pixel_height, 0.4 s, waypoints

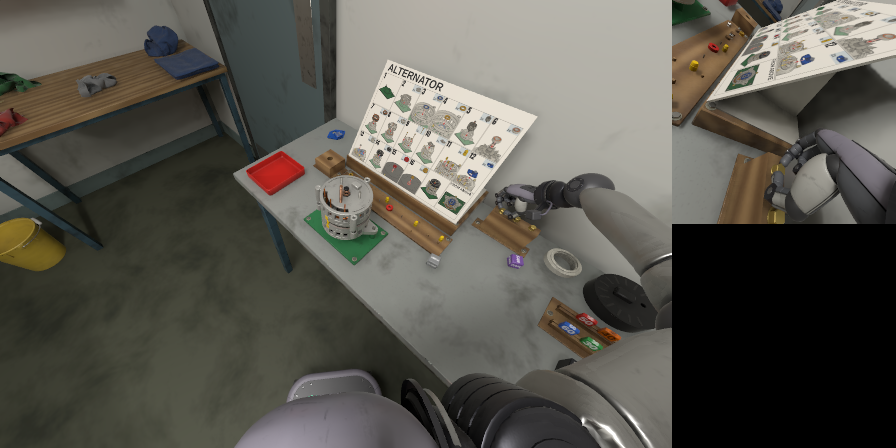R 459 527 421, 0 100 0, -25 0 97, 3, tips 15 27 90, 15 49 92, 5 37 56, -8 34 51. Base. Head -6 54. Camera 613, 0 81 58, 100 0 0

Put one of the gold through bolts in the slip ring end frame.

R506204110500500500497t501507497i501493497m500500498r500501498 B500500500
